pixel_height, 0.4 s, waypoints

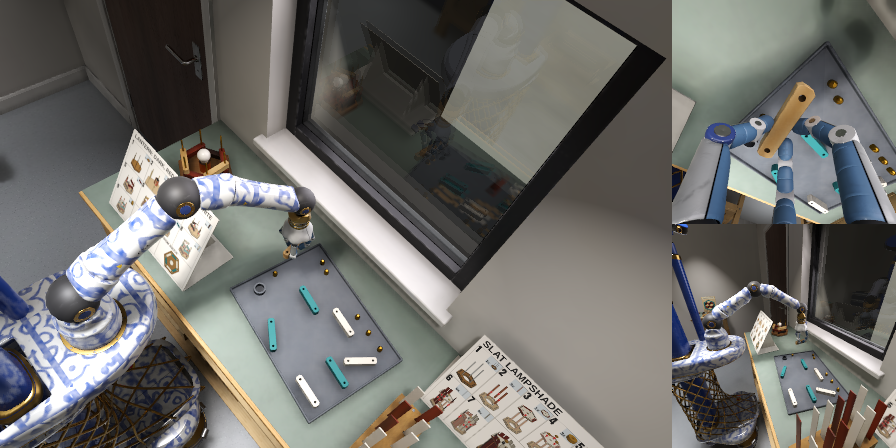R 68 1292 741, 1 100 1, 78 0 -62, 22, tips 0 -22 147, 15 10 145, -14 10 145. Base. Camera 1423, 13 83 54, 99 -15 0

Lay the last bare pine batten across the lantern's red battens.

R276213156501553501485t500506498i499496499m502497499 B500500500
